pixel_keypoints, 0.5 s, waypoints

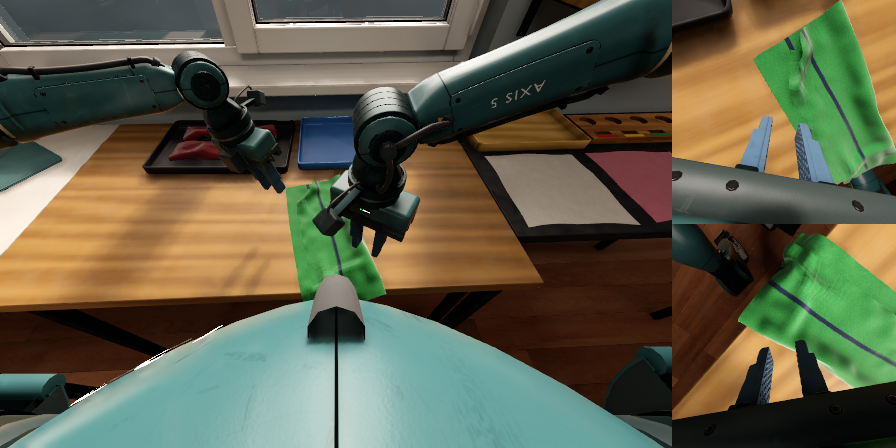R 52 33 417, 2 63 78, -86 -39 33, 26. L -128 -80 505, 27 55 79, 83 28 -48, 26. Base. Head 0 52. Camera 434, 0 -62 -78

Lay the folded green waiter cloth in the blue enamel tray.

R554404674543496621531472638 L416402439448487443441464457
